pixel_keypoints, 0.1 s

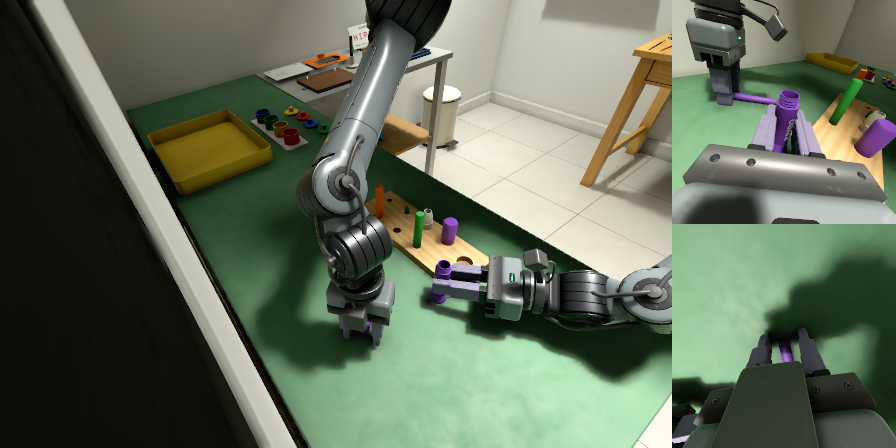R 46 182 573, 8 74 66, -95 -14 28, 40. L 185 96 592, -91 -7 40, 35 -65 68, 25. Base. Camera 535, -8 -74 -67

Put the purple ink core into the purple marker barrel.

R523593500543664500509653499 L681595500604574486603587514 B500500500
